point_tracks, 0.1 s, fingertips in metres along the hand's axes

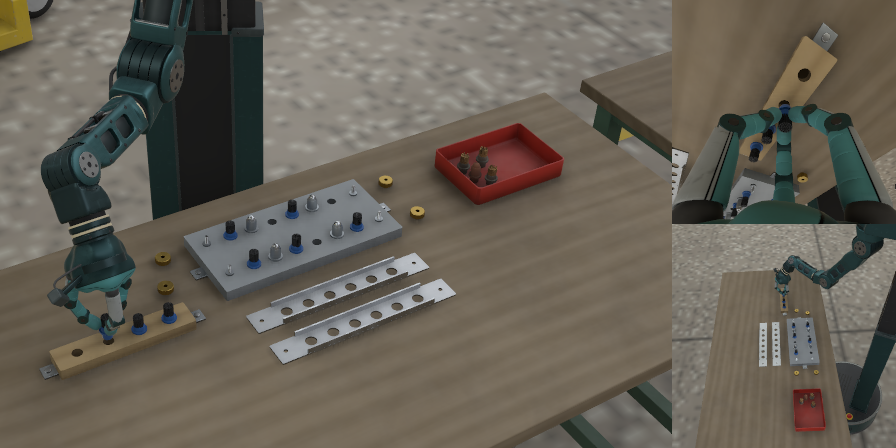R -341 144 1667, -3 78 63, -53 -55 65, 12, tips 0 -12 153, 13 8 152, -13 7 153. Base. Camera 1229, 4 -78 -63
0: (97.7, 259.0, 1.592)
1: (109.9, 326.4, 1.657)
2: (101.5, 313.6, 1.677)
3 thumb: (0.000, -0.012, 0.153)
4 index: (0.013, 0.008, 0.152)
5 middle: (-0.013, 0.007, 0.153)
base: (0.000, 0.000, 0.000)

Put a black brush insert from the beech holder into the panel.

0: (104.8, 240.2, 1.587)
1: (115.5, 306.0, 1.656)
2: (109.3, 298.3, 1.669)
3 thumb: (0.000, -0.005, 0.149)
4 index: (0.007, 0.004, 0.148)
5 middle: (-0.004, 0.002, 0.148)
